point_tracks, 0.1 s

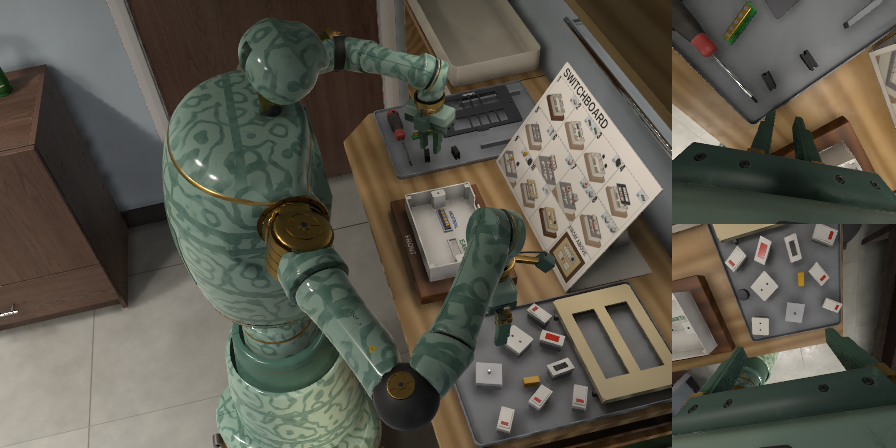R 268 153 1238, 11 67 74, 20 71 -67, 110. L 227 -189 1695, 11 67 74, 78 39 -48, 26. Base. Camera 1242, -11 -67 -74
0: (491.2, 267.9, 1.149)
1: (475.0, 281.7, 1.282)
2: (500.9, 340.7, 1.194)
10: (428.6, 105.0, 1.606)
11: (437.6, 147.7, 1.684)
12: (421.5, 141.3, 1.706)
base: (0.000, 0.000, 0.000)

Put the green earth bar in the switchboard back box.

0: (491.4, 268.0, 1.150)
1: (475.1, 281.9, 1.282)
2: (501.0, 340.8, 1.194)
10: (424.7, 93.7, 1.650)
11: (432.3, 136.8, 1.726)
12: (419.5, 128.3, 1.752)
